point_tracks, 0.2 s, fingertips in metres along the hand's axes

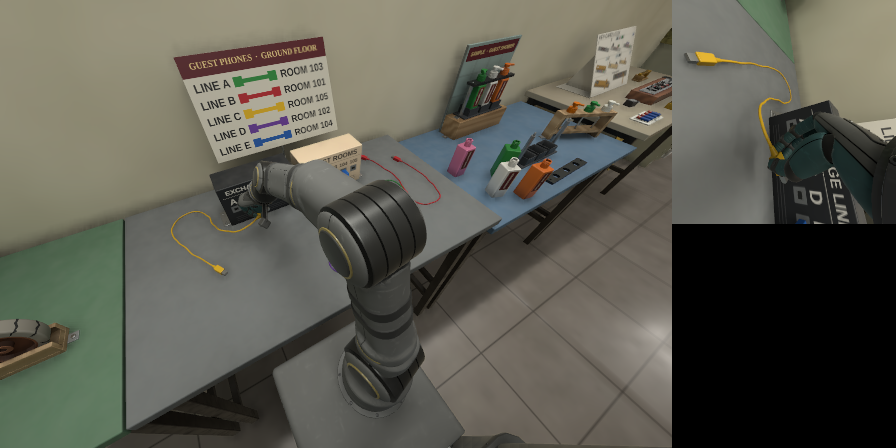R -213 -27 685, 10 42 90, -95 -23 22, 9, tips 13 29 104, 18 51 105, 3 50 105. Base. Camera 579, 0 -66 -75
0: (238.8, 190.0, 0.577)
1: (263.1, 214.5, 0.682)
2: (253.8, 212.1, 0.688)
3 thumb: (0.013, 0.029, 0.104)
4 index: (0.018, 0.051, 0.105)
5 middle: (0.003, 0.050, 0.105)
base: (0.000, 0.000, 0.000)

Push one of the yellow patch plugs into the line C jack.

0: (245.3, 189.0, 0.577)
1: (264.2, 212.2, 0.686)
2: (257.2, 211.8, 0.687)
3 thumb: (0.014, 0.040, 0.100)
4 index: (0.018, 0.044, 0.103)
5 middle: (0.004, 0.046, 0.103)
